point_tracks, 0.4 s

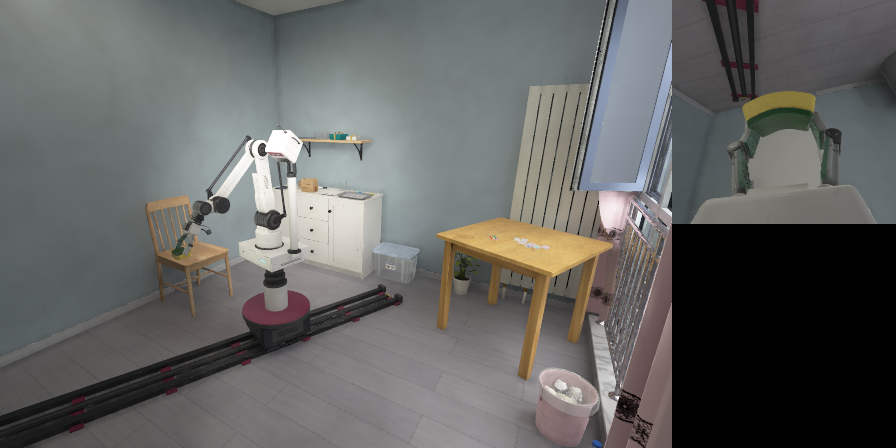R -800 141 1763, -35 91 -22, 80 17 -57, 71. Base. Camera 1507, 0 -96 -29
0: (190.3, 229.0, 1.790)
1: (175.2, 248.4, 1.789)
2: (184.8, 252.2, 1.737)
base: (0.000, 0.000, 0.000)

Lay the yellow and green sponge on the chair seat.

0: (190.4, 229.0, 1.790)
1: (175.3, 248.3, 1.789)
2: (184.7, 252.2, 1.738)
base: (0.043, -0.008, -0.081)
